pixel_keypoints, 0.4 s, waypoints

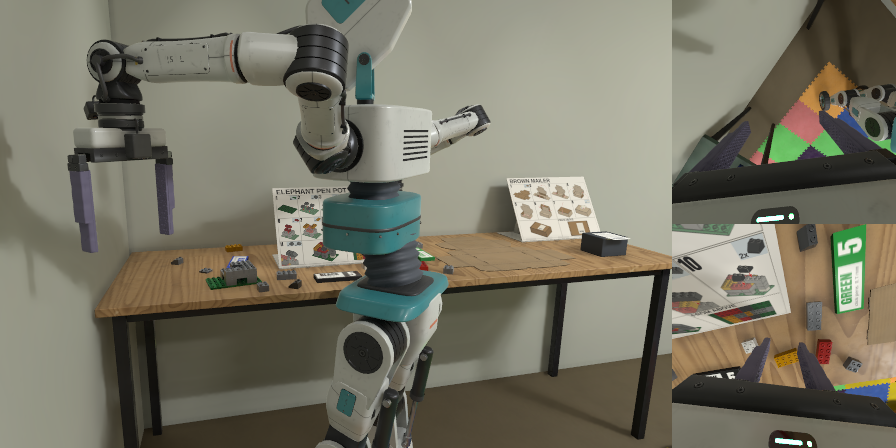R 197 55 1654, -2 99 12, 99 4 -10, 51. L -326 17 739, 0 98 20, 49 -17 85, 128. Base. Camera 1257, 1 -98 -20

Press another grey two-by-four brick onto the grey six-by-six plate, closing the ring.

R555471500544521500564522500 L289401498333503499252529498 B500500490
